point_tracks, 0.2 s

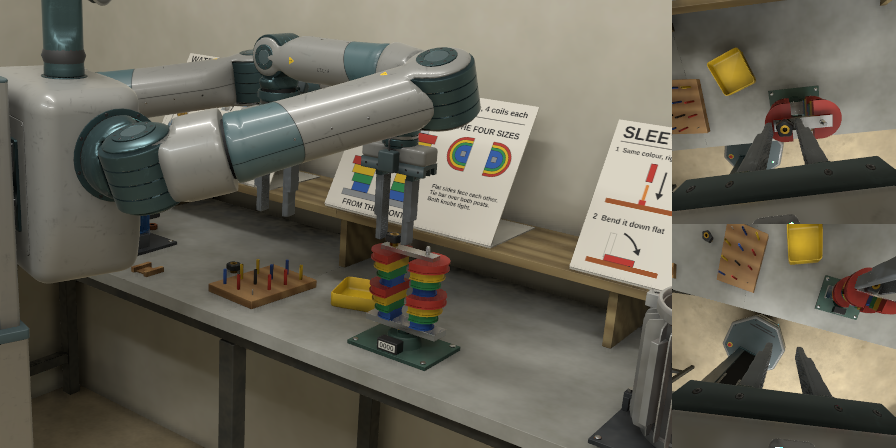R -104 -31 1618, -5 96 29, 85 19 -49, 43. L 104 19 1675, -4 96 29, 81 20 -55, 42. Base. Camera 707, 5 -96 -29
0: (276.6, 136.7, 1.582)
1: (259.9, 201.6, 1.633)
2: (289.7, 208.2, 1.602)
10: (397.4, 168.3, 1.640)
11: (407.8, 237.1, 1.658)
12: (378.7, 229.8, 1.692)
base: (0.000, 0.000, 0.000)

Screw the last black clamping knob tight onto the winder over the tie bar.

0: (276.7, 136.8, 1.582)
1: (260.0, 201.6, 1.633)
2: (289.8, 208.3, 1.602)
10: (397.6, 158.7, 1.636)
11: (407.9, 227.8, 1.654)
12: (378.9, 220.7, 1.688)
